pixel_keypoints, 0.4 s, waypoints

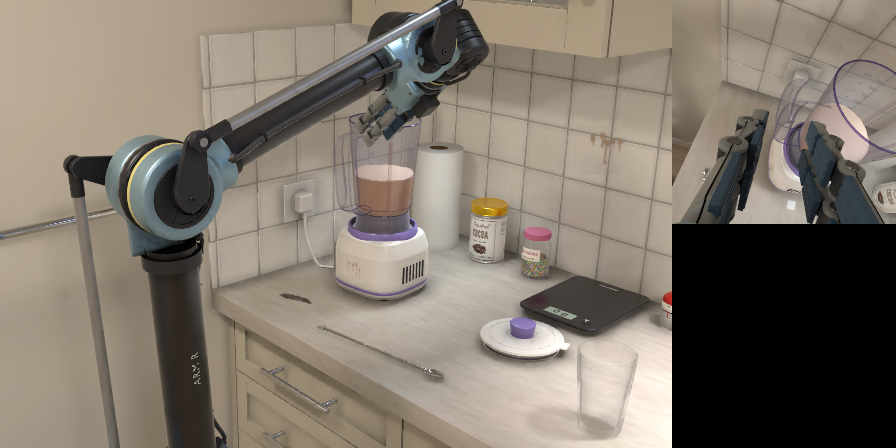R 74 -172 1565, -45 43 78, 74 -31 59, 36. Camera 718, 1 -95 -33

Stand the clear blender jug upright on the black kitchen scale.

R545359568505422561526410561
